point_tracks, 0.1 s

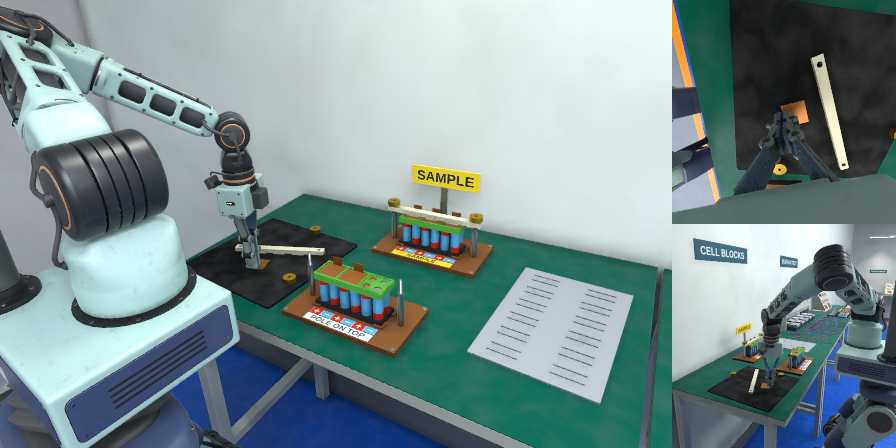R -180 76 995, 6 90 44, 29 -44 85, 0. Base. Camera 1300, -6 -90 -44
0: (243.3, 207.6, 0.942)
1: (249.7, 260.6, 0.987)
2: (253.8, 255.9, 1.004)
base: (0.000, 0.000, 0.000)

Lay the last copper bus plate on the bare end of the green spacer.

0: (242.9, 205.0, 0.940)
1: (249.3, 258.2, 0.984)
2: (253.4, 253.5, 1.001)
